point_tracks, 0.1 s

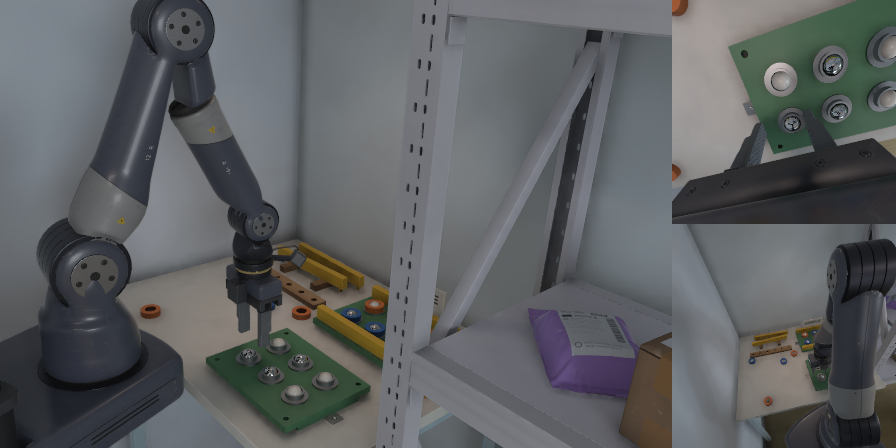R -150 198 1177, -4 93 36, 65 30 -70, 52. Base. Camera 1481, 5 -93 -36
0: (252.4, 271.8, 1.134)
1: (241.8, 323.2, 1.202)
2: (264.1, 339.8, 1.152)
base: (0.000, 0.000, 0.000)

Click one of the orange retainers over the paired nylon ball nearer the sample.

0: (265.6, 258.6, 1.173)
1: (254.5, 309.1, 1.241)
2: (276.6, 324.5, 1.191)
